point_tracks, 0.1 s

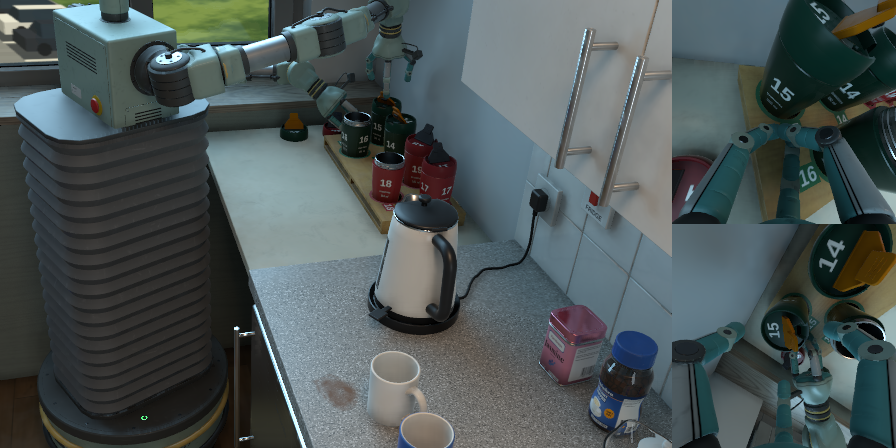R 146 -394 2168, 2 74 67, -93 26 -26, 98, tips 0 -57 146, 50 29 147, -50 29 147. L 72 -280 2266, 75 65 9, 35 -28 -89, 0, tips 0 -1 141, 0 -11 147, -10 7 146. Base. Camera 1827, 6 -86 -51
0: (388.8, 42.3, 2.087)
1: (407.0, 76.5, 2.183)
2: (368.2, 85.7, 2.152)
3: (0.000, -0.057, 0.146)
4: (0.050, 0.029, 0.147)
5: (-0.050, 0.029, 0.147)
10: (328.6, 98.7, 2.255)
11: (361.0, 125.0, 2.257)
12: (358.4, 127.7, 2.275)
13: (0.000, -0.001, 0.141)
14: (0.000, -0.011, 0.147)
15: (-0.010, 0.007, 0.146)
base: (0.000, 0.000, 0.000)

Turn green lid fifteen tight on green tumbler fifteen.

0: (388.9, 44.1, 2.089)
1: (405.6, 77.0, 2.190)
2: (368.4, 87.9, 2.152)
3: (0.000, -0.056, 0.146)
4: (0.049, 0.029, 0.147)
5: (-0.050, 0.028, 0.147)
10: (328.4, 98.5, 2.255)
11: (360.9, 124.9, 2.257)
12: (358.2, 127.6, 2.275)
13: (0.000, 0.006, 0.144)
14: (0.001, -0.005, 0.146)
15: (0.001, 0.000, 0.144)
